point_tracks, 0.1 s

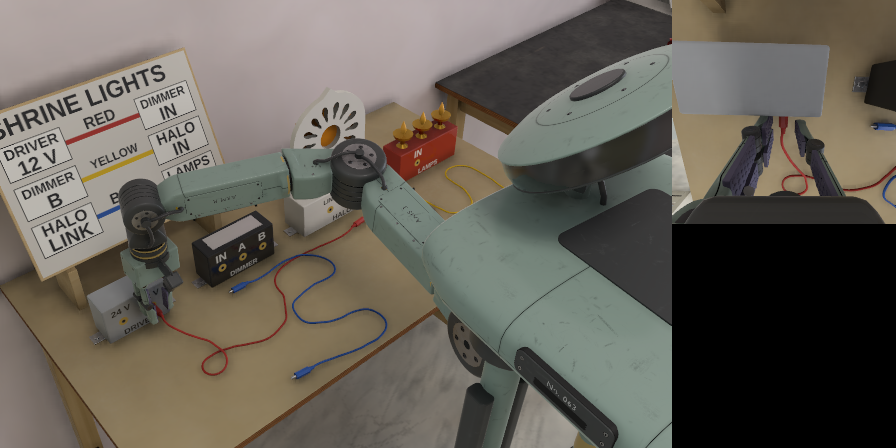R -329 150 1350, -6 73 68, 74 -43 52, 28. Base. Camera 1040, 0 -77 -64
0: (149.7, 259.0, 1.268)
1: (145.7, 310.3, 1.338)
2: (168.1, 297.7, 1.363)
base: (0.000, 0.000, 0.000)

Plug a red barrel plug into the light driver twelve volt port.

0: (154.0, 253.2, 1.244)
1: (149.7, 304.6, 1.316)
2: (173.8, 293.5, 1.338)
